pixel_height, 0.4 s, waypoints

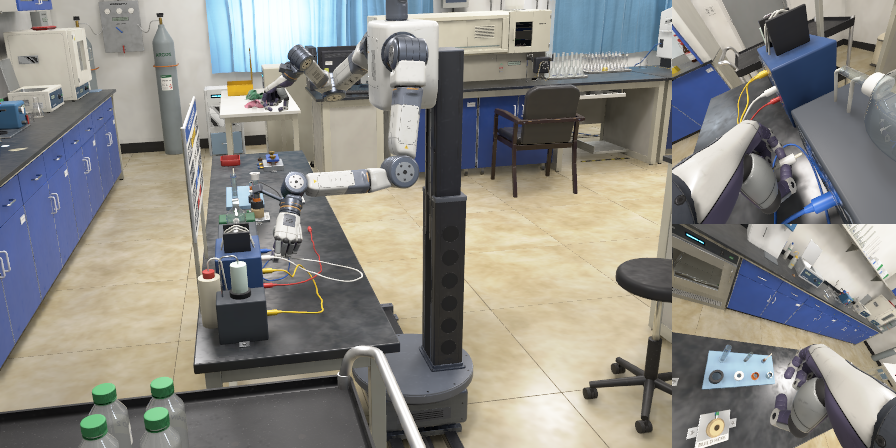R -234 392 2487, 0 100 0, -91 0 41, 12, tips 17 28 107, 18 66 108, 6 44 74, -10 40 66, -21 39 60. L -194 685 1744, -30 95 -4, -14 0 99, 2, tips 19 -34 106, 19 -57 108, 6 -45 62, -10 -43 56, -22 -42 51. Base. Camera 725, -1 32 95, 100 3 0

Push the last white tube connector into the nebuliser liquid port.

R275111334t500500500i500500500m500500500r500500499l500500500 L273260040500500500498t501495498i501506497m500500500r500500500l500500501 B500500500
